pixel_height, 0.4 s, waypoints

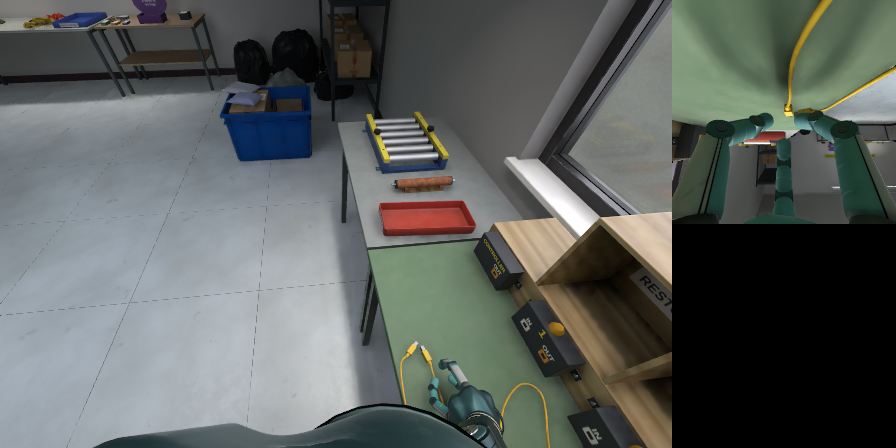R 256 727 183, -11 67 73, -90 -37 21, 30, tips 0 -23 153, 20 12 153, -20 12 152. Base. Head 30 47. Camera 781, 0 73 68, 100 0 0

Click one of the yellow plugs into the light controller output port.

R443376054500500500501t500500499i500499500m499500500 B524501551
